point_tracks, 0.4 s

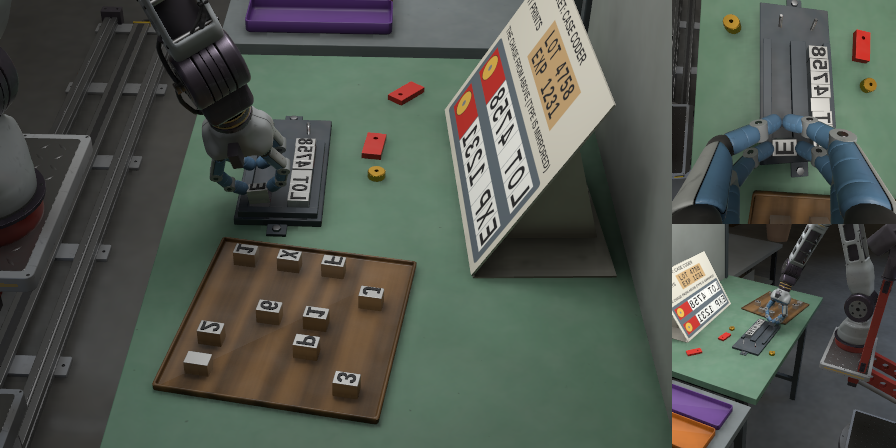R -112 -71 1532, 16 46 87, 99 -9 -13, 0, tips 18 -10 143, 18 6 142, -18 21 146, -18 -20 146. Camera 927, -1 -80 -60
0: (235.3, 126.7, 1.428)
1: (248.7, 173.6, 1.533)
2: (262.7, 172.2, 1.531)
3: (0.018, -0.010, 0.143)
4: (0.018, 0.006, 0.142)
5: (-0.018, 0.021, 0.146)
6: (-0.018, -0.020, 0.146)

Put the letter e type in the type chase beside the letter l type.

0: (237.0, 131.3, 1.430)
1: (247.8, 177.8, 1.536)
2: (261.7, 176.7, 1.534)
3: (0.018, -0.009, 0.143)
5: (-0.018, 0.007, 0.142)
6: (-0.018, -0.007, 0.142)
